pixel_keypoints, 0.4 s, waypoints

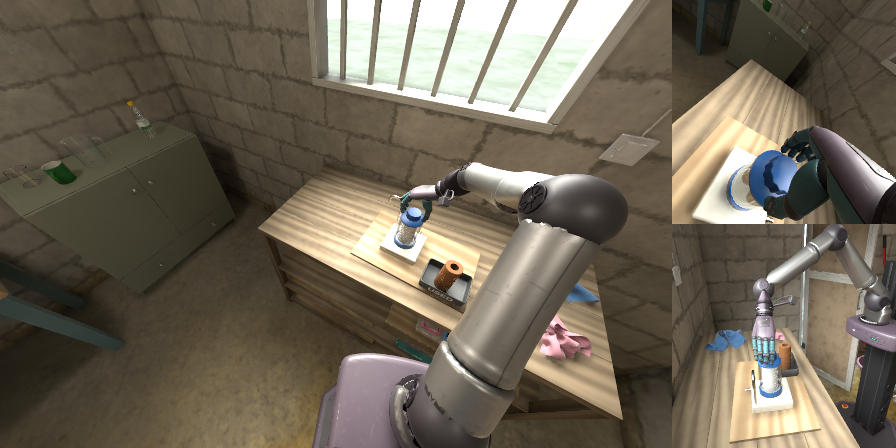R 282 -37 813, 1 66 75, -77 -47 43, 65, tips 15 7 125, 21 87 126, 4 86 126, -12 87 122, -28 89 109. Base. Camera 796, 0 -66 -75

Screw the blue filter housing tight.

R586445499589480530565487469t500500500i501501500m499500500r500501499l500499500 B500499500
